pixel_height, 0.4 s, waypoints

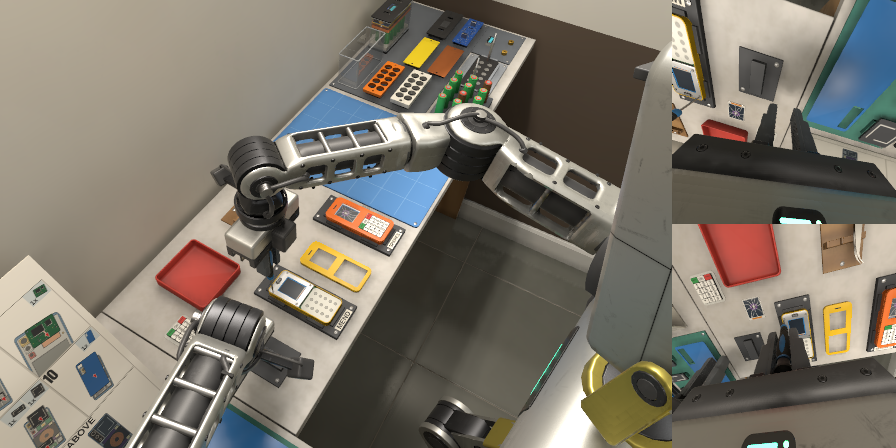R -85 652 427, -1 100 0, 50 0 86, 16. L -118 698 273, -10 98 18, -47 11 -87, 20. Base. Camera 759, 2 79 61, 100 -3 0

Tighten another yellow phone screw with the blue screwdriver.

R269263099499610499484 L237368061499500500500 B500500500
